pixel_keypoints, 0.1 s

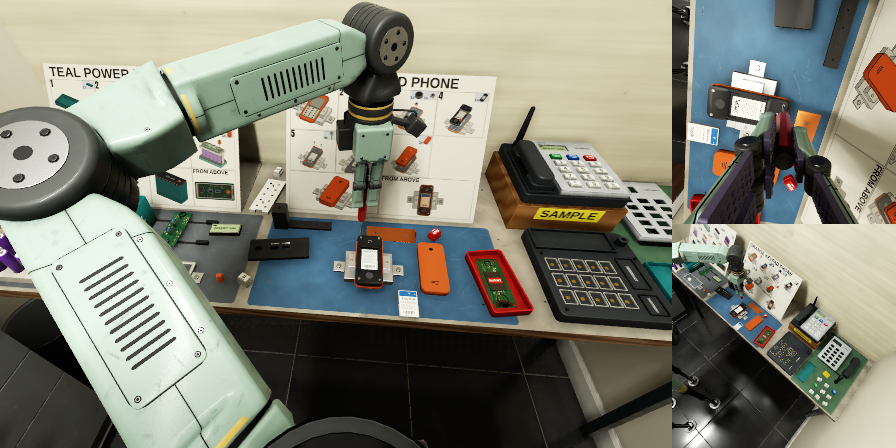R 48 -53 575, 0 71 71, -13 -70 70, 13. Base. Head 4 45. Camera 1320, 0 -70 -71

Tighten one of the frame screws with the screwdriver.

R531362499530459509523450489 B500500500
